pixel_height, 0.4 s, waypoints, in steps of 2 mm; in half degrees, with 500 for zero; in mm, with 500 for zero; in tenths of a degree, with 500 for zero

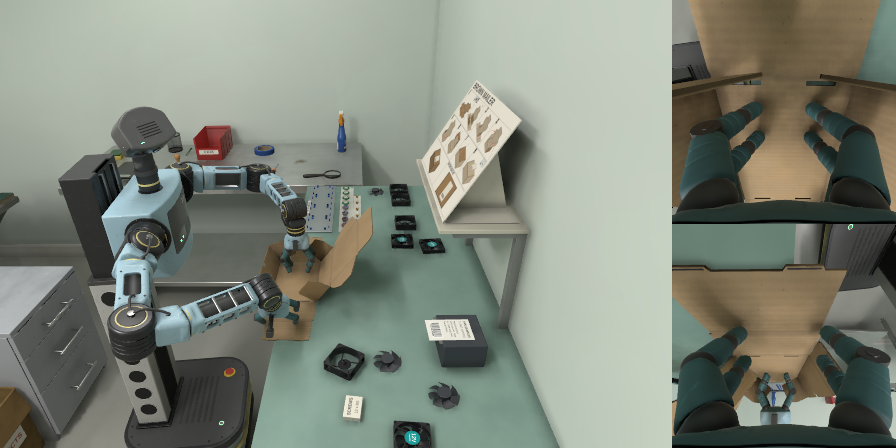R -186 867 1009, 3 83 56, -100 0 4, 76, tips 18 -46 131, 19 46 131, -19 46 131, -19 -47 131. L -150 881 1276, 0 100 0, 100 0 -4, 44, tips 19 30 131, 19 -30 131, -19 -30 131, -19 32 131. Base. Camera 1698, -1 49 87, 100 3 0

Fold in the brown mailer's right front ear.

R264314416502500500501t500500500i500500500m500500500r500501500 L298268402500500500502t499500500i500497501m500499501r500500501 B500500500
